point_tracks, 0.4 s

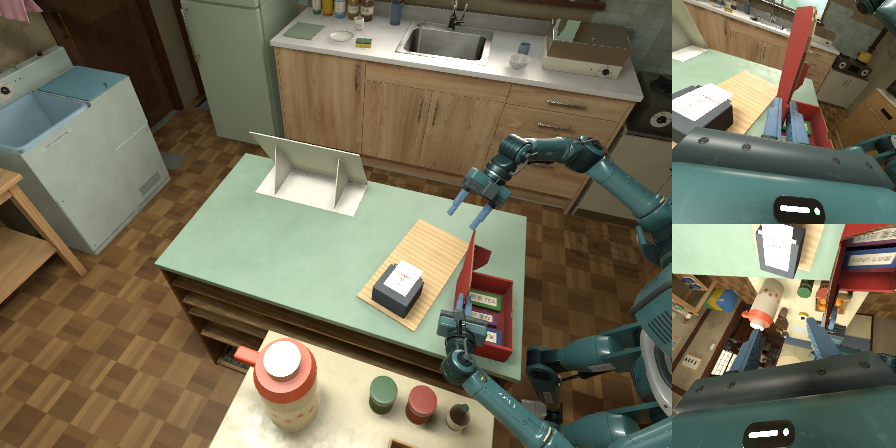R 332 -16 1021, -52 80 29, 85 52 9, 60. L 337 199 1024, 32 -57 76, 95 19 -25, 8. Base. Camera 1945, -1 -67 -74
0: (491.3, 178.6, 0.986)
1: (449.3, 208.8, 1.018)
2: (474.5, 224.8, 1.025)
10: (460.0, 334.5, 0.933)
11: (468.8, 300.0, 1.021)
12: (457.9, 297.4, 1.028)
base: (0.000, 0.000, 0.000)

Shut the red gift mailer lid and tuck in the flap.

0: (490.4, 201.2, 0.964)
1: (446.9, 230.5, 0.996)
2: (471.6, 246.3, 1.009)
10: (459.9, 334.7, 0.933)
11: (466.9, 299.9, 1.022)
12: (459.1, 298.1, 1.027)
